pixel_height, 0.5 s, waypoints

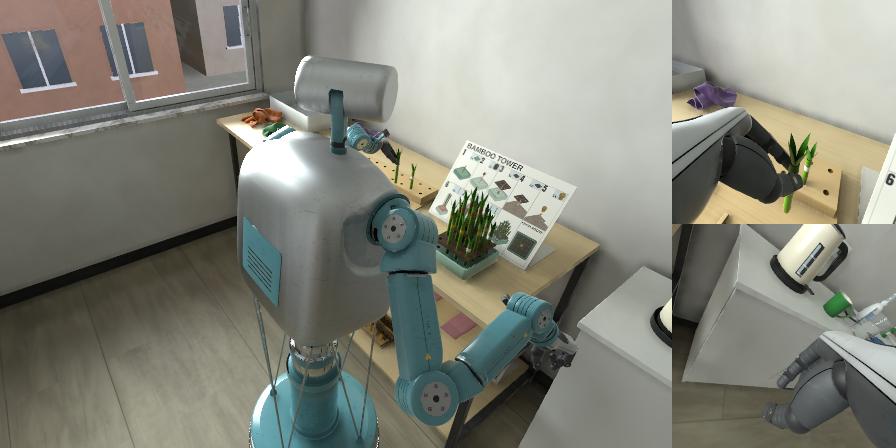R 514 820 610, 0 100 -1, 100 0 3, 13, tips 15 27 124, 15 67 125, 7 44 74. L 242 688 1406, 71 70 -6, -9 0 -100, 1, tips 15 -34 124, 16 -55 125, 6 -45 63. Base. Camera 879, 1 57 82, 100 -2 0

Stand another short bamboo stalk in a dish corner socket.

R545364059500500500501t500500500i500500500m500500499 L423183202500511500499t501489497i502511496m500500500 B500500500
